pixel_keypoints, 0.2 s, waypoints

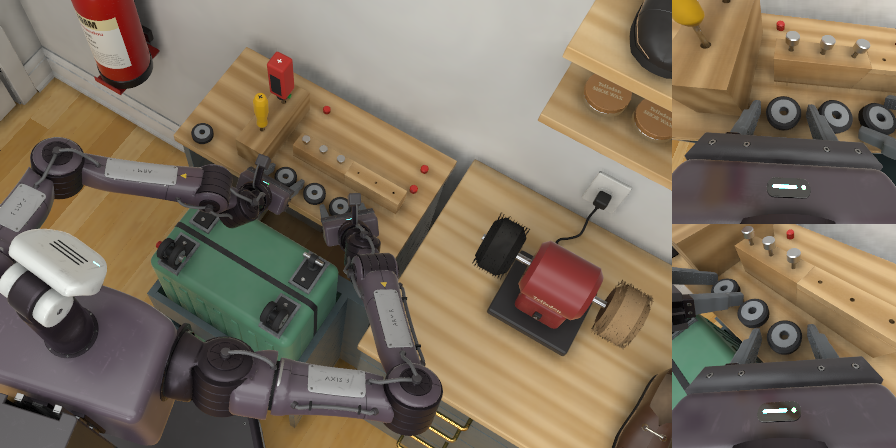R 10 -36 1740, -20 -45 87, 97 -19 12, 66. L -113 -104 1767, 39 -36 85, 85 49 -19, 66. Base. Camera 2448, 3 -41 -91

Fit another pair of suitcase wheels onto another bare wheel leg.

R514512500493477502514471499 L423454500457436502439421498 B500500500
